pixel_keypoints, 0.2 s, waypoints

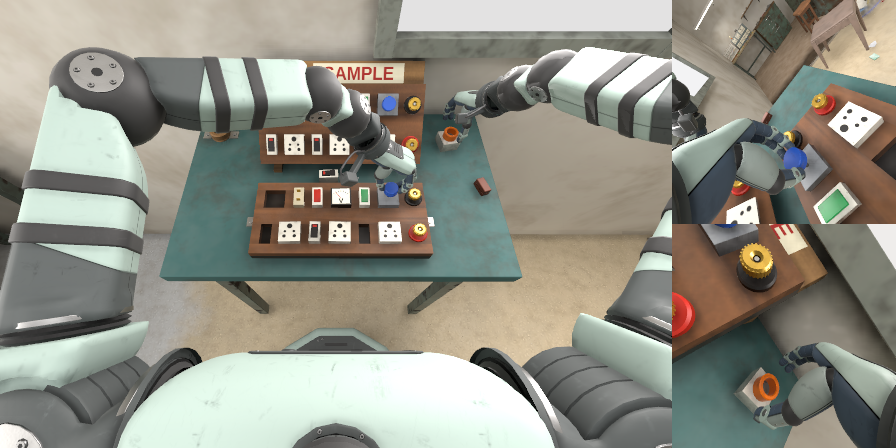R 279 -231 684, 0 45 89, -18 -88 44, 60, tips 12 3 104, 20 76 105, 6 75 105, -8 33 56. L 114 -77 591, 0 45 89, -100 -1 1, 21, tips 13 -21 104, 20 -56 105, 6 -54 105, -9 -36 47. Base. Head 0 63. Camera 570, 0 -45 -89

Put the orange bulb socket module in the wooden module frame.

R638287499622374497609334502t500500500i500500500m500500500r500500499 L565383500546443500560443500t503480494i498512496m500507497r500500500 B500500500 E499500
